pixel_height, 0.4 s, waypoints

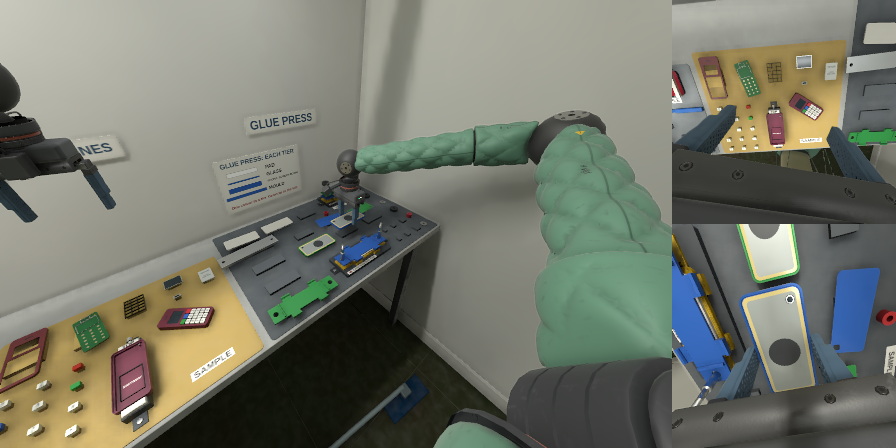R 47 473 698, 0 100 0, -65 0 76, 62. L -510 229 366, 0 100 0, 92 0 38, 110. Base. Camera 551, 0 59 81, 100 0 0

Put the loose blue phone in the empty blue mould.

R357218128500500500493 L068207322500500500500 B500500500
